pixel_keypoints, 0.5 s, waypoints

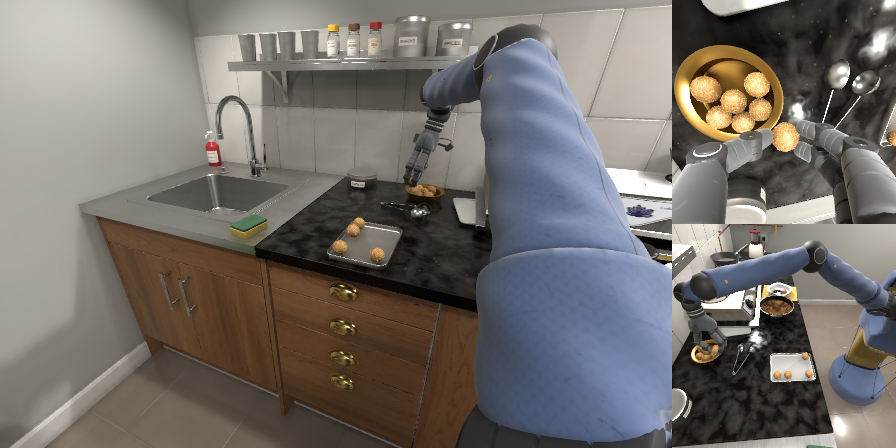R 282 -162 1078, -26 89 38, -50 22 -84, 27, tips 0 -25 176, 15 25 178, -15 24 178. Base. Head -43 26. Camera 421, 0 -90 -44

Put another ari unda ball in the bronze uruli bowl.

R611384529599430522597432534t500507498i500495499m500494498 B500500500 E501501
